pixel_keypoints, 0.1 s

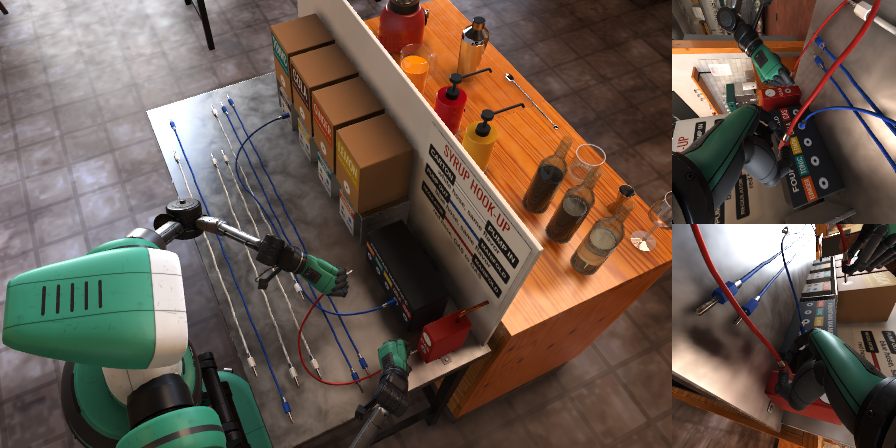R 175 343 1388, 57 18 80, -43 -76 48, 2, tips 17 36 106, 19 59 108, 7 46 62, -11 44 56, -23 42 51. L 17 143 1404, 62 0 78, -58 -67 46, 2, tips 18 -35 107, 18 -59 108, 7 -45 62, -11 -43 55, -22 -42 50. Base. Camera 2192, 0 -56 -83

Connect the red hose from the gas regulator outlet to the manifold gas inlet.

R544699501569702502567695499t503512493i502489494m500500499r500500499l501501499 L476587500504578499507583501t501489494i502510495m500500500r500500500l500500500 B500500500
